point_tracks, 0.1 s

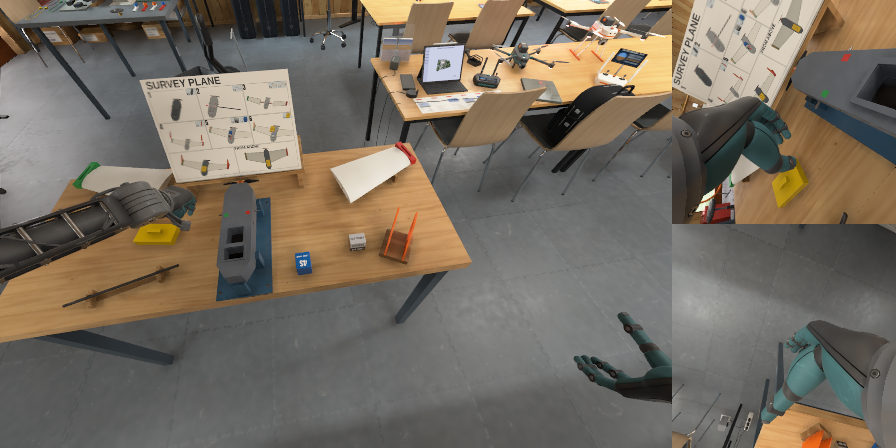R 527 227 487, 11 -41 90, -7 90 42, 96, tips 15 -12 123, 21 106 124, 4 106 125, -13 107 122. L -430 -20 712, -37 50 78, -12 81 -58, 28, tips 15 -25 125, 24 -68 125, 6 -68 125, -10 -41 66. Base. Head 8 55. Camera 719, 0 -57 -82
0: (677.0, 407.6, 0.379)
1: (624.5, 318.4, 0.463)
2: (593.1, 361.1, 0.512)
3: (0.015, -0.012, 0.123)
4: (0.021, 0.106, 0.124)
5: (0.004, 0.106, 0.125)
6: (-0.013, 0.107, 0.122)
10: (177.3, 190.4, 0.618)
11: (178.3, 223.0, 0.698)
12: (186.4, 209.4, 0.726)
13: (0.015, -0.025, 0.125)
14: (0.024, -0.068, 0.125)
15: (0.006, -0.068, 0.125)
16: (-0.010, -0.041, 0.066)
base: (0.000, 0.000, 0.000)
head: (0.138, 0.959)

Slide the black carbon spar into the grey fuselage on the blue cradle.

0: (677.1, 407.6, 0.379)
1: (624.6, 318.5, 0.463)
2: (593.2, 361.2, 0.512)
10: (164.2, 193.4, 0.646)
11: (166.3, 224.9, 0.725)
12: (173.7, 211.8, 0.752)
14: (0.024, -0.068, 0.126)
16: (-0.010, -0.041, 0.065)
